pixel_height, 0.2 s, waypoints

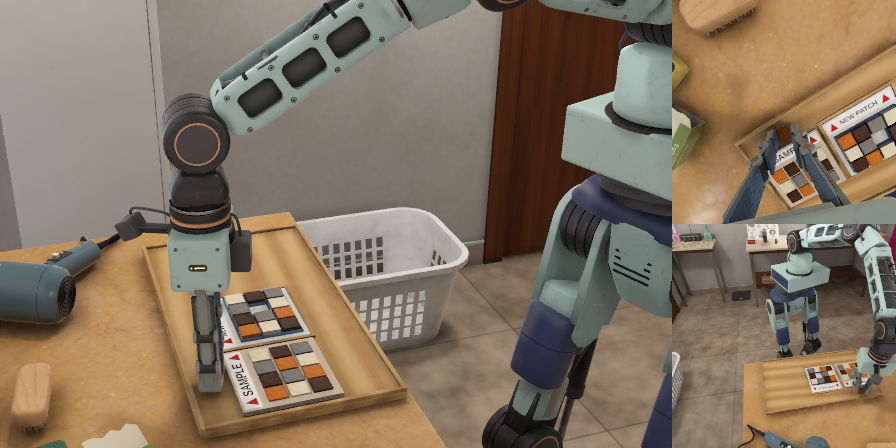R -140 616 883, 0 100 0, -2 0 100, 23. Base. Camera 653, 0 44 90, 100 0 0

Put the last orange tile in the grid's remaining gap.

R213342060500516500497 B500499500
